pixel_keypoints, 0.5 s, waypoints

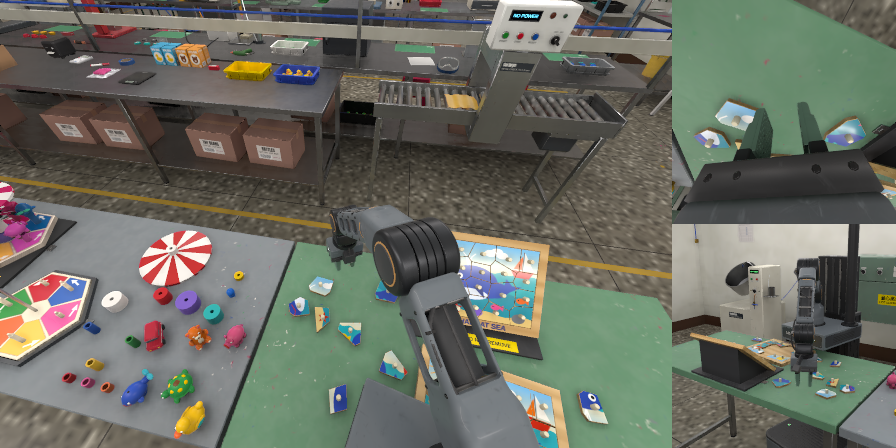R 25 118 857, 0 68 73, 95 -23 21, 34. Base. Camera 775, 0 -68 -74

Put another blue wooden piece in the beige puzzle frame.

R508518500499558500515551500 B465502433
